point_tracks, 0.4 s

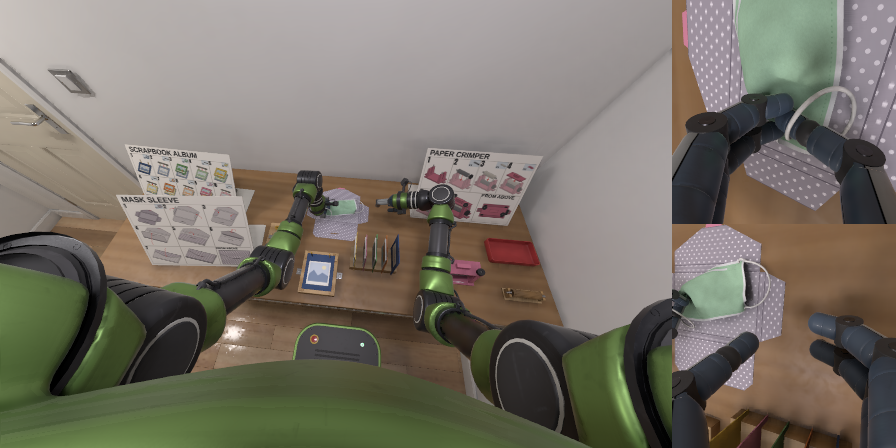R 195 -71 895, -33 7 94, 94 13 32, 38, tips 0 -28 145, 12 26 146, -12 27 147. L -45 -72 1009, 23 5 97, -6 100 -3, 0, tips 0 2 142, 12 -2 144, -12 -5 145. Base. Head 6 60. Camera 861, 0 -50 -87
0: (401.9, 200.3, 0.782)
1: (377.4, 204.0, 0.886)
2: (389.9, 206.2, 0.905)
3: (0.000, -0.028, 0.145)
4: (0.012, 0.026, 0.146)
5: (-0.012, 0.027, 0.147)
10: (316.6, 203.5, 0.892)
11: (324.8, 209.2, 1.009)
12: (325.1, 204.8, 1.009)
13: (0.000, 0.002, 0.142)
14: (0.012, -0.002, 0.144)
15: (-0.012, -0.005, 0.145)
base: (0.000, 0.000, 0.000)
head: (0.103, 1.048)

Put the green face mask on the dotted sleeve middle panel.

0: (401.9, 200.3, 0.782)
1: (377.3, 204.0, 0.886)
2: (389.9, 206.2, 0.905)
3: (0.000, -0.029, 0.145)
4: (0.012, 0.027, 0.146)
10: (316.7, 203.0, 0.892)
11: (324.6, 212.9, 1.008)
12: (325.4, 200.1, 1.010)
13: (0.000, 0.032, 0.145)
14: (0.012, -0.026, 0.146)
15: (-0.012, -0.028, 0.147)
